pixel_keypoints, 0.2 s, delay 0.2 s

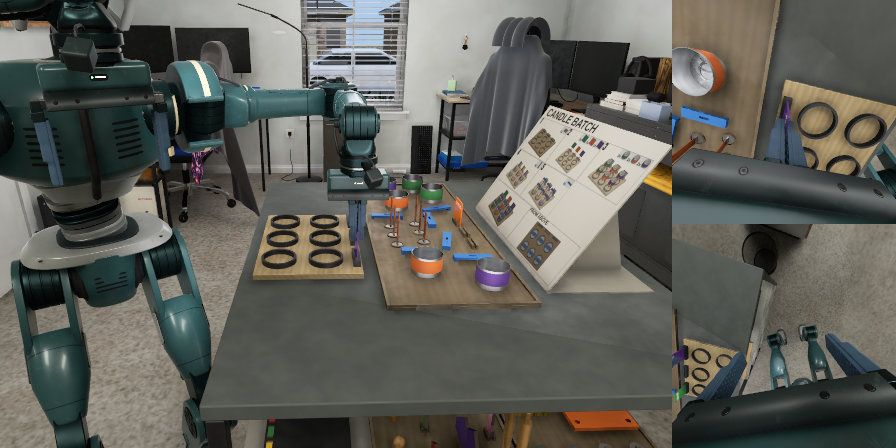R -272 -70 570, 0 92 38, -85 20 -49, 110. L 40 17 893, 0 92 38, -100 1 -3, 2. Base. Camera 430, 0 -92 -38

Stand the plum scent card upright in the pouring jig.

R258259500 L521429505515519504523519504 B500500500
